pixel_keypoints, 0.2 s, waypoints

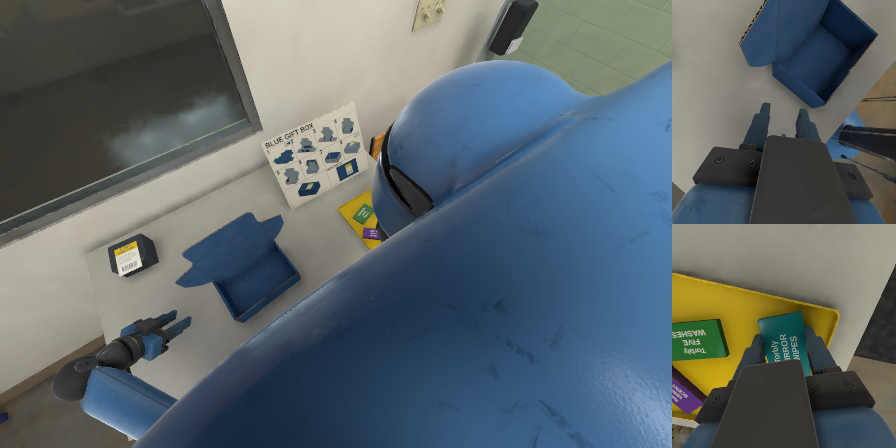R 208 -135 1094, -20 34 92, 54 -74 40, 56. L -438 267 686, 22 -12 97, 93 31 -17, 39. Base. Head -49 62. Camera 922, 0 -47 -88

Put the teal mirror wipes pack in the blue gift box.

R559425468543454473550440469 L300679500352647500335635500 B500500500 E501500
